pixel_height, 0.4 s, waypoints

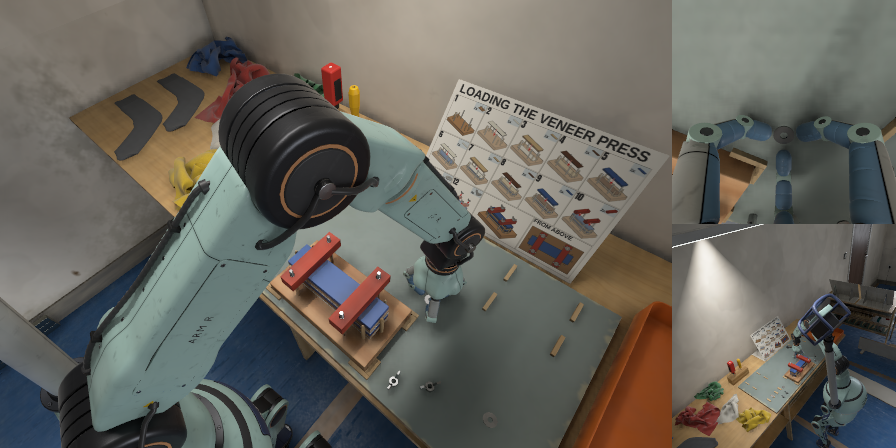R 149 719 339, 0 100 -1, 74 0 -67, 30, tips 0 -24 133, 20 12 132, -20 11 133. Base. Camera 741, -6 79 61, 100 7 0

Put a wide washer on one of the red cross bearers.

R429299017500500500493t500505500i496497500m505498500 B500500500
